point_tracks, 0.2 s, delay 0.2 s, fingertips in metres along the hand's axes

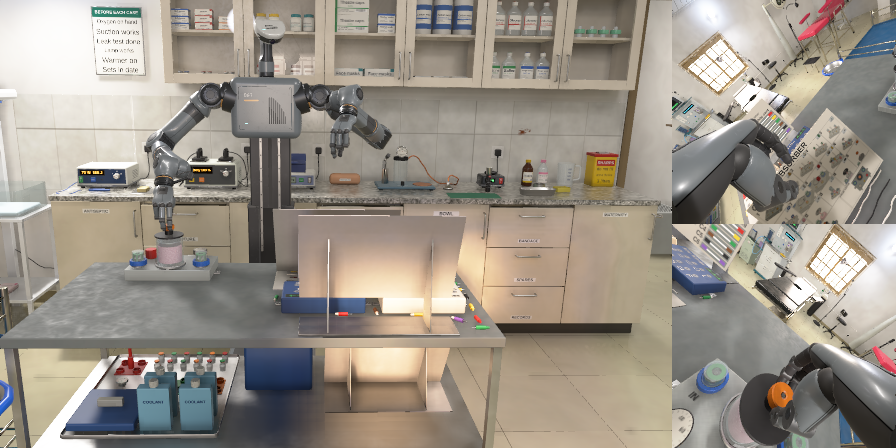R -577 4 1930, -1 97 23, 12 23 -97, 28, tips 15 24 123, 26 69 125, 6 68 125, -13 41 58. L 8 -245 1941, -1 97 23, 27 -22 94, 12, tips 17 -27 123, 25 -66 125, 6 -44 75, -13 -40 67. Base. Camera 656, 2 -97 -24
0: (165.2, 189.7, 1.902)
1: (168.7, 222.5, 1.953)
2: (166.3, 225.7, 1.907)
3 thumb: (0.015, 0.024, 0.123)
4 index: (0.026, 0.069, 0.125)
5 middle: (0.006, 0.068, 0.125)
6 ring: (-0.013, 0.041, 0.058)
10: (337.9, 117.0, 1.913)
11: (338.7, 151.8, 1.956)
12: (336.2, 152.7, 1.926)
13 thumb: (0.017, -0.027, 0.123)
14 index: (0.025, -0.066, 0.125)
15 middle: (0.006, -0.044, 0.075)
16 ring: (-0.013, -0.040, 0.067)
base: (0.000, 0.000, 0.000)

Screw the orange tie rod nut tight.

0: (165.5, 190.0, 1.903)
1: (168.5, 223.2, 1.947)
2: (166.7, 225.5, 1.915)
3 thumb: (0.022, 0.054, 0.113)
4 index: (0.025, 0.053, 0.120)
5 middle: (0.006, 0.053, 0.119)
6 ring: (-0.013, 0.043, 0.056)
10: (337.9, 117.0, 1.913)
11: (338.7, 151.7, 1.956)
12: (336.2, 152.7, 1.926)
15 middle: (0.006, -0.044, 0.074)
16 ring: (-0.013, -0.040, 0.066)
